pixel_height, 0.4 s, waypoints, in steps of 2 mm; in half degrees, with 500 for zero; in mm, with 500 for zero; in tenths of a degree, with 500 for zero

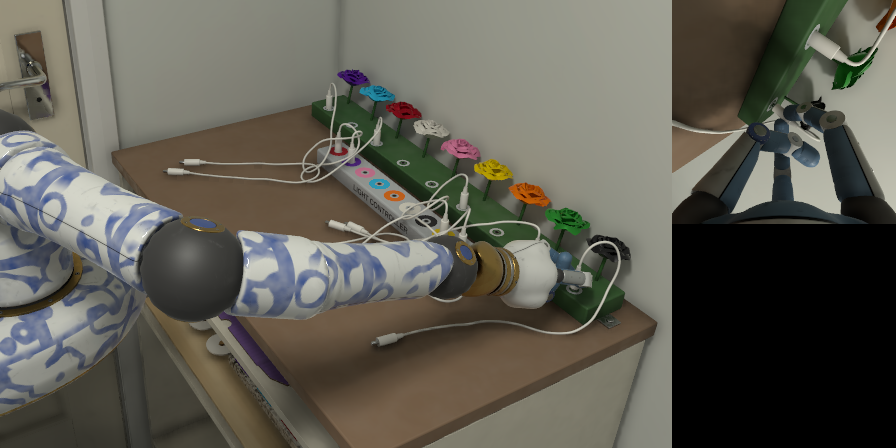R 342 681 918, 78 40 48, 34 -92 21, 16, tips 0 28 101, 9 3 143, -10 2 144. Base. Camera 1585, 2 55 83, 100 -4 0

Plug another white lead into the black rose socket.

R571279450500500501517t500500500i511508500m489508500 B500500500
